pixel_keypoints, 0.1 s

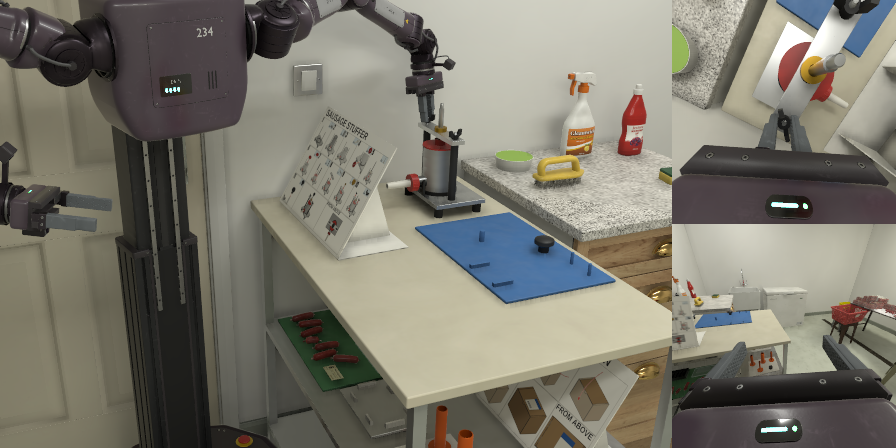R -388 -16 1288, 99 11 10, 7 28 -96, 110. L 258 -301 2236, 12 96 27, -71 27 -65, 17. Base. Camera 821, 0 -92 -39

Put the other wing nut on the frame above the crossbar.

R186471500270468500253500500 L586277500583344496597338505 B500500500
